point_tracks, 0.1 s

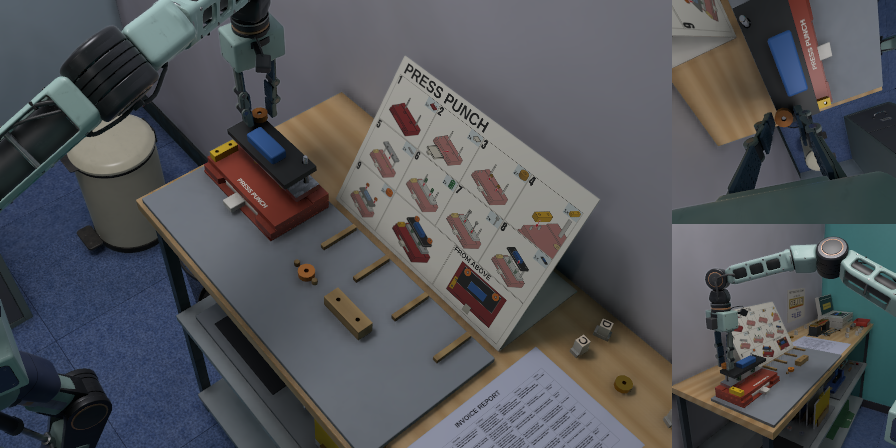R -141 -209 1458, 0 64 76, -84 41 -35, 36. Base. Camera 1117, 0 -64 -76
0: (252.8, 55.6, 1.367)
1: (271.4, 102.9, 1.468)
2: (244.6, 114.1, 1.449)
base: (0.000, 0.000, 0.000)

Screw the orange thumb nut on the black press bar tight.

0: (252.8, 55.6, 1.367)
1: (266.1, 99.5, 1.474)
2: (249.9, 117.6, 1.442)
